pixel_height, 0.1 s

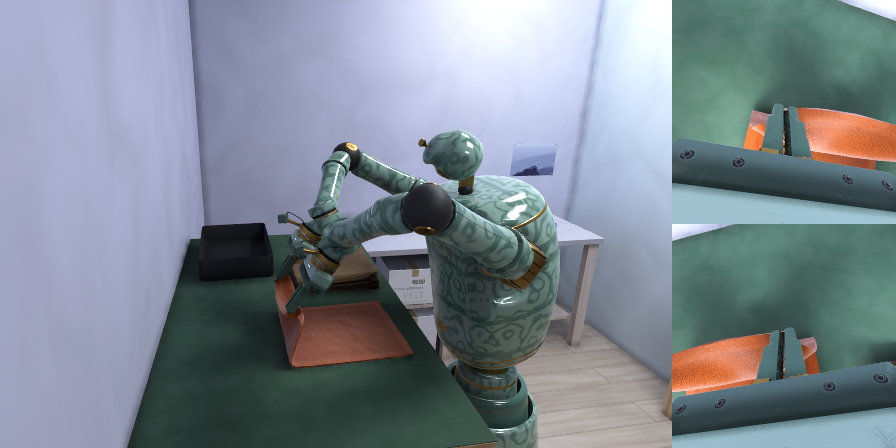R -146 535 1221, -57 81 -11, -21 -2 98, 4. L -98 535 1028, -57 81 -11, -21 -1 98, 4. Base. Camera 677, 0 30 95, 100 -1 0

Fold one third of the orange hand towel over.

R273274138500500499499 L284307139500500499499 B500500500
